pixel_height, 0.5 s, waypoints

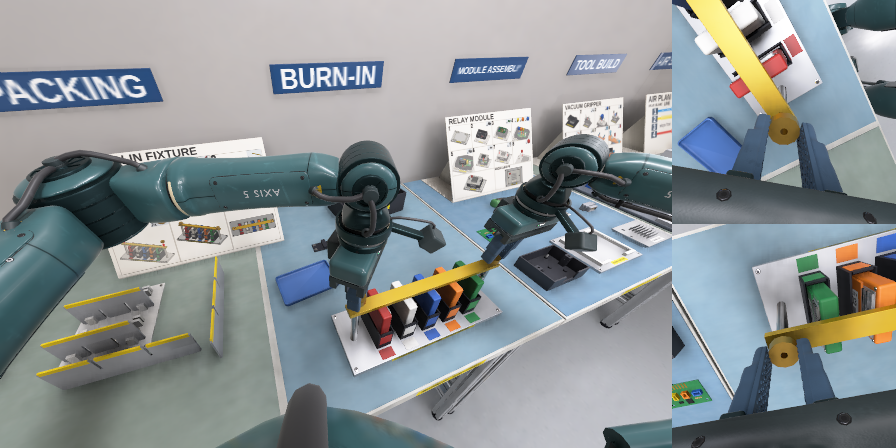R 321 342 339, -5 99 11, -94 -1 -34, 25. L 36 326 231, 1 100 -1, -41 0 -91, 27. Base. Camera 484, 0 62 79, 100 0 0

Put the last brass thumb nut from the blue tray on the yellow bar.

R494253141500500500486 L356298140500500500485 B500500500
